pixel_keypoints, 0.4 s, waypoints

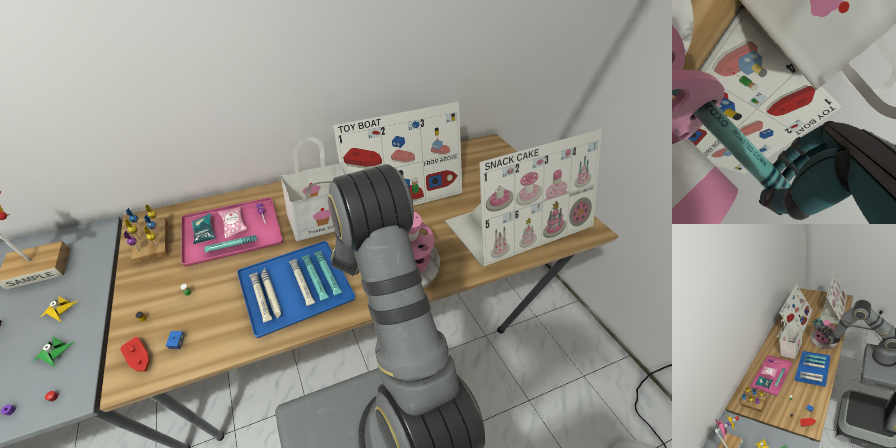R 141 -56 819, 88 -36 32, -48 -64 60, 16, tips 13 24 105, 18 53 105, 4 53 106. Base. Camera 775, 0 -66 -75

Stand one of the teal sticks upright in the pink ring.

R514496512556474517551466506t500505499i500498499m500498499 B500500500
